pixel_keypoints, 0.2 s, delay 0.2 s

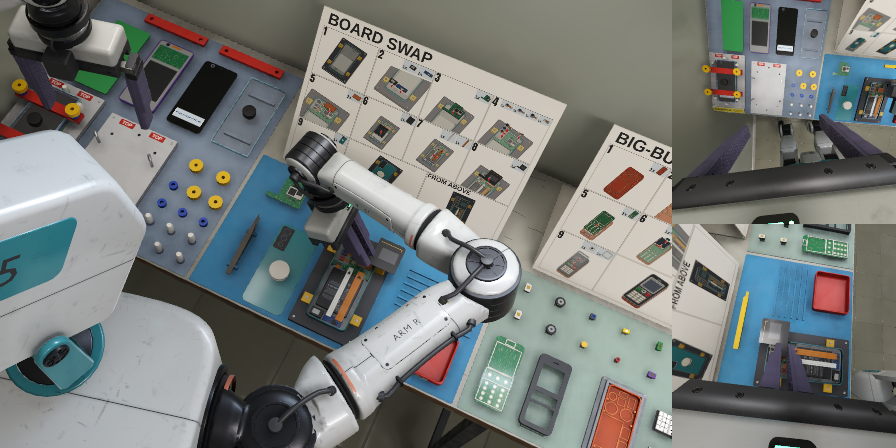R 48 52 1229, 32 56 76, -42 80 -42, 10. L -333 -162 1009, -7 43 90, 98 21 -2, 128. Base. Camera 2031, 7 -43 -90

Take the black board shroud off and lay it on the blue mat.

R566486507587536506580555508 L240244500
